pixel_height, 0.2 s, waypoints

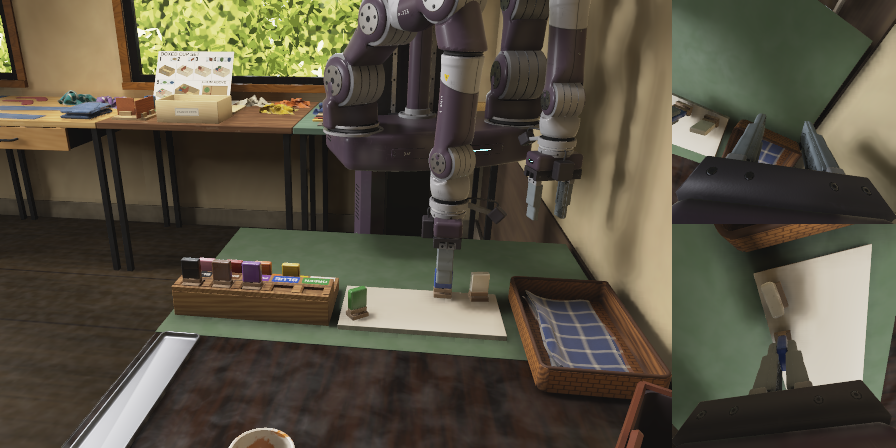R 205 470 952, 0 100 -1, -16 -1 -99, 12. L 425 379 1053, 0 100 0, 99 0 16, 50. Base. Camera 525, 0 36 93, 100 0 0

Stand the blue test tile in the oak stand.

R444266072500500500497 L546211146 B500500500
